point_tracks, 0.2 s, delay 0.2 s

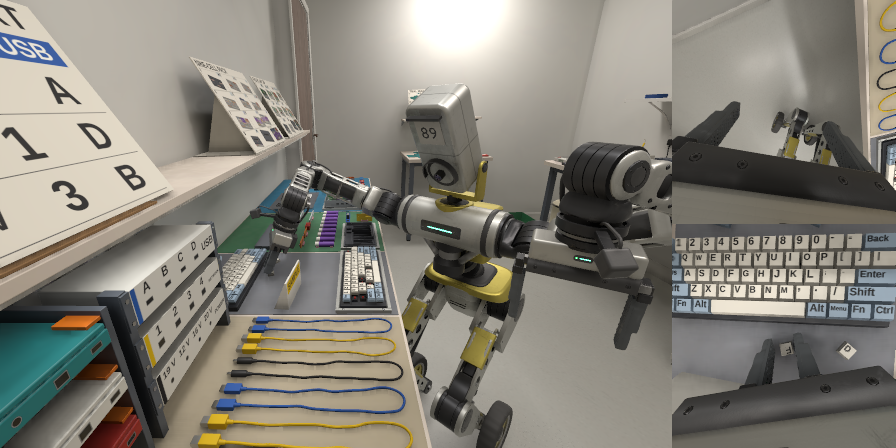R -191 120 877, -39 89 23, -21 -33 92, 26. L 314 134 428, 3 94 35, -82 -17 54, 110. Base. Camera 1239, -4 -94 -35
0: (282.3, 227.8, 0.849)
1: (267.5, 269.3, 0.856)
2: (267.3, 261.9, 0.898)
10: (584.3, 240.8, 0.386)
11: (509.6, 305.4, 0.464)
12: (625.3, 338.1, 0.393)
base: (0.000, 0.000, 0.000)

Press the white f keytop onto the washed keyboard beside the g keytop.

0: (282.4, 230.6, 0.852)
1: (267.7, 271.0, 0.864)
2: (267.6, 265.2, 0.896)
10: (584.2, 240.9, 0.386)
11: (509.6, 305.5, 0.464)
12: (625.3, 338.2, 0.393)
